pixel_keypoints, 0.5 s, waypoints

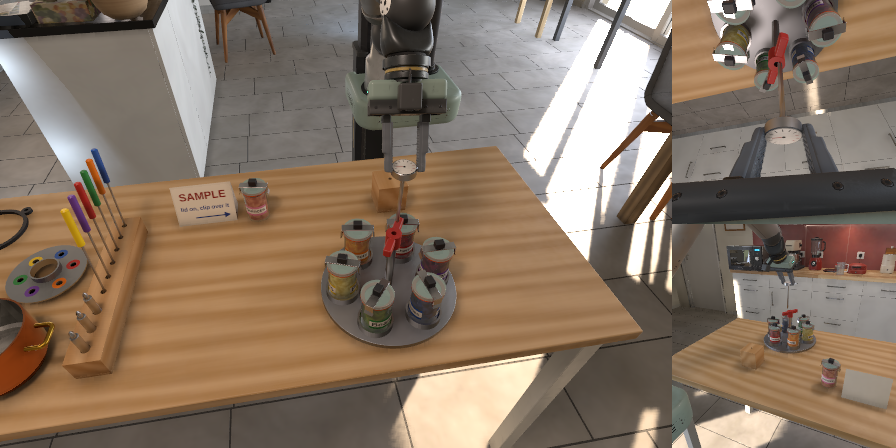R 105 -92 615, 2 98 20, 100 -1 -1, 38. Base. Camera 667, -2 -71 -70

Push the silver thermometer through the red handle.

R566296502548419495579418495 B500500500
